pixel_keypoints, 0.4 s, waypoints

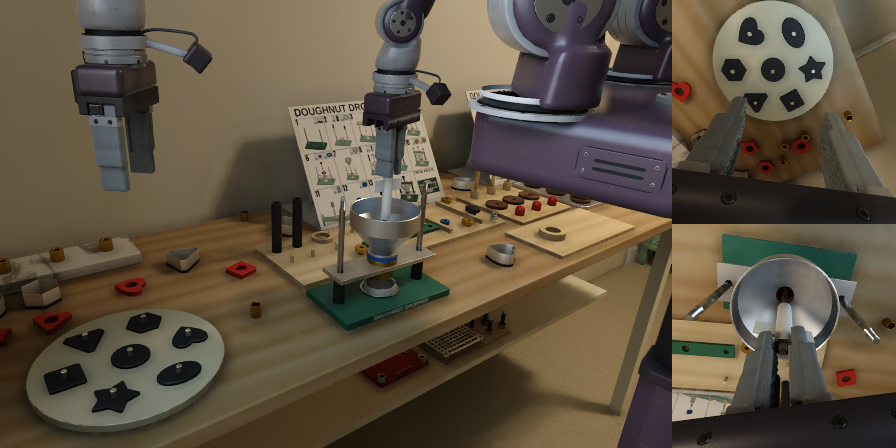R 87 -93 848, -3 92 39, -62 29 -73, 14. L -243 -63 608, -4 92 38, -7 38 -92, 61. Base. Camera 480, 3 -92 -38

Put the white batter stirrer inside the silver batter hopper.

R554349524554452519545458524 L281262500277435500308406500 B500500500
